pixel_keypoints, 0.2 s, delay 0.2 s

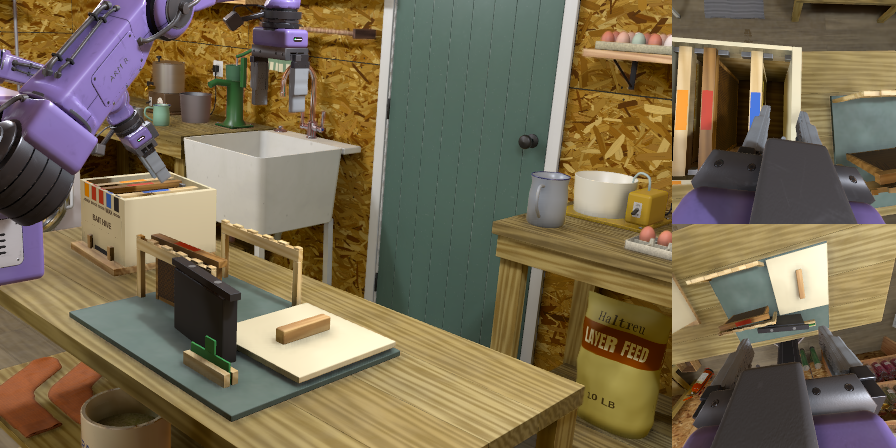R -101 -212 1368, -6 96 26, 67 23 -71, 94. L -403 -116 1813, 42 75 51, 53 25 -81, 39. Base. Camera 1464, 5 -96 -26

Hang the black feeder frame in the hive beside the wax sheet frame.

R444210500 L302368449334443436334433442
